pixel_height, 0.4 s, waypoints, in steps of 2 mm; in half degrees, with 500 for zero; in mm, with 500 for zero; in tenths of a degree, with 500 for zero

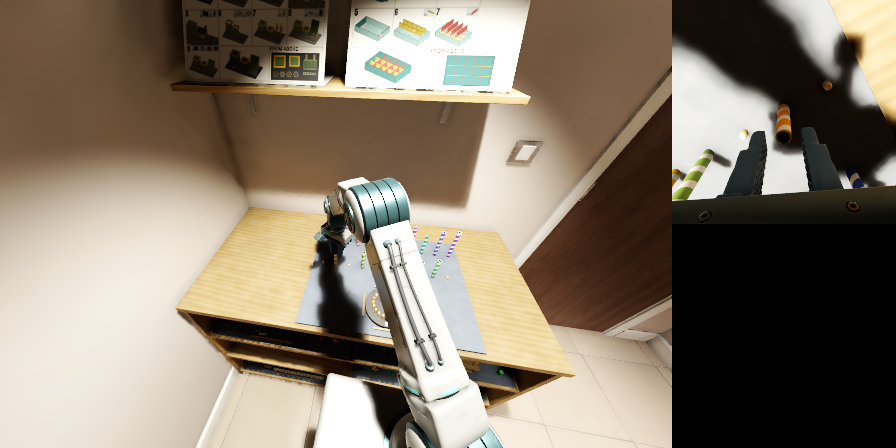R 1 663 587, 0 100 0, -81 0 59, 29. Base. Camera 1549, 0 66 75, 100 0 0

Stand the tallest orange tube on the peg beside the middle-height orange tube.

R335253435500500500500 B500500500
